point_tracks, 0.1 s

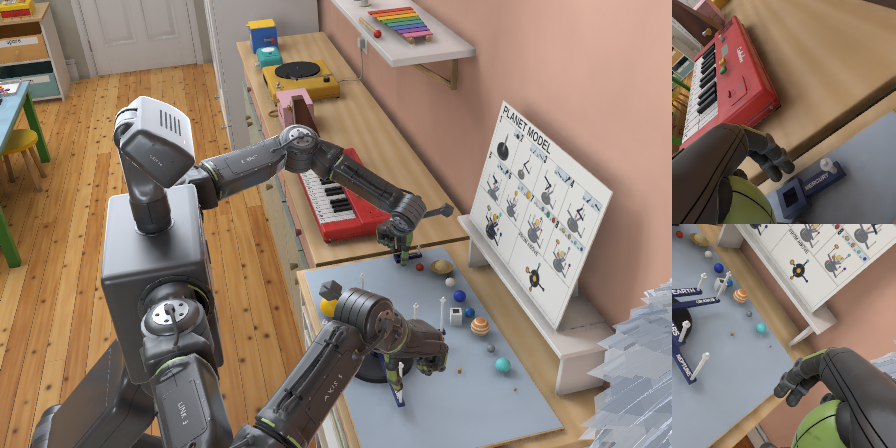R 121 240 1063, 6 83 55, 78 -38 50, 43, tips 15 18 124, 23 76 126, 6 75 125, -10 40 66, -21 39 59. L 164 79 1697, 5 84 55, 23 52 -82, 43, tips 15 -18 125, 24 -76 126, 7 -76 125, -10 -40 66, -21 -39 60. Base. Camera 1802, -5 -84 -54
0: (410.9, 316.3, 0.997)
1: (396.2, 382.9, 1.047)
2: (424.4, 363.6, 1.078)
3: (0.015, 0.018, 0.124)
4: (0.023, 0.076, 0.126)
5: (0.006, 0.075, 0.125)
6: (-0.010, 0.040, 0.066)
7: (-0.021, 0.039, 0.059)
10: (399.3, 214.5, 1.631)
11: (402.9, 261.0, 1.671)
12: (395.3, 247.2, 1.723)
13: (0.015, -0.018, 0.125)
14: (0.024, -0.076, 0.126)
15: (0.007, -0.076, 0.125)
16: (-0.010, -0.040, 0.066)
17: (-0.021, -0.039, 0.060)
base: (0.000, 0.000, 0.000)

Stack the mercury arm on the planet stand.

0: (411.0, 316.4, 0.997)
1: (396.3, 382.9, 1.047)
2: (424.6, 363.6, 1.078)
3: (0.015, 0.017, 0.124)
10: (399.2, 214.5, 1.632)
11: (402.5, 260.4, 1.674)
12: (395.5, 247.9, 1.721)
13: (0.015, -0.023, 0.125)
14: (0.024, -0.071, 0.126)
15: (0.007, -0.071, 0.125)
16: (-0.010, -0.041, 0.067)
